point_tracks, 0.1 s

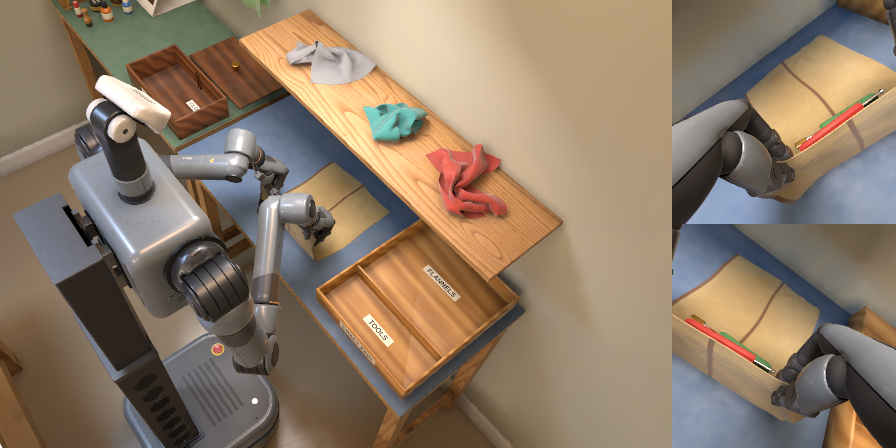R -71 26 1592, -26 59 76, 75 -38 55, 0, tips 16 40 124, 24 49 125, 6 49 126, -13 47 121. L -181 -91 1666, -14 71 69, -78 35 -52, 0, tips 14 -40 123, 24 -49 124, 6 -49 126, -13 -48 121. Base. Camera 2259, 5 -57 -82
0: (319.3, 205.6, 1.500)
1: (306.1, 234.1, 1.586)
2: (311.7, 231.3, 1.597)
3: (0.016, 0.040, 0.124)
4: (0.024, 0.049, 0.125)
5: (0.006, 0.049, 0.126)
6: (-0.013, 0.047, 0.121)
10: (274.7, 158.1, 1.583)
11: (269.0, 192.2, 1.661)
12: (274.8, 190.0, 1.671)
13: (0.014, -0.040, 0.123)
14: (0.024, -0.049, 0.124)
15: (0.006, -0.049, 0.126)
16: (-0.013, -0.048, 0.121)
base: (0.000, 0.000, 0.000)

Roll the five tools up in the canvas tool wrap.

0: (326.4, 203.3, 1.512)
1: (310.5, 232.6, 1.592)
2: (316.0, 230.2, 1.604)
3: (0.021, 0.074, 0.107)
4: (0.022, 0.029, 0.114)
5: (0.006, 0.038, 0.119)
6: (-0.012, 0.047, 0.121)
10: (281.1, 155.7, 1.595)
11: (272.5, 190.4, 1.667)
12: (278.2, 188.5, 1.679)
13: (0.021, -0.072, 0.107)
14: (0.022, -0.029, 0.115)
15: (0.006, -0.038, 0.120)
16: (-0.012, -0.048, 0.121)
